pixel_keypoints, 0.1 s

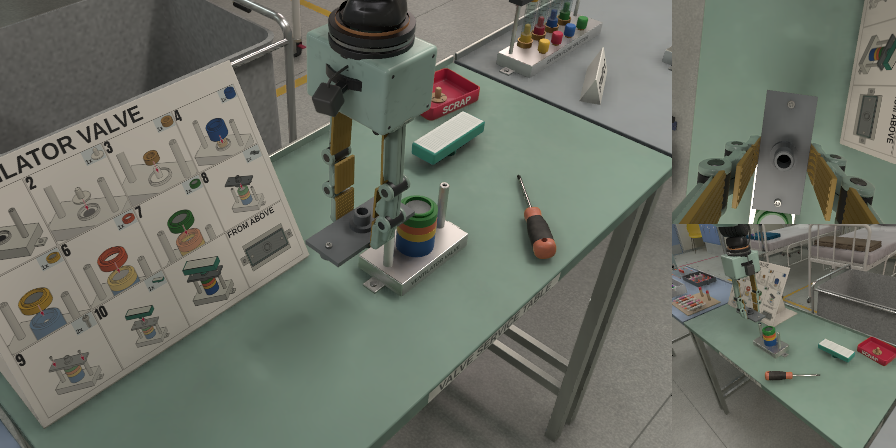R 33 -12 906, -1 76 66, -70 -47 53, 57. Camera 736, 0 -75 -66

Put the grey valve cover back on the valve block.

R560335535574470535537436529
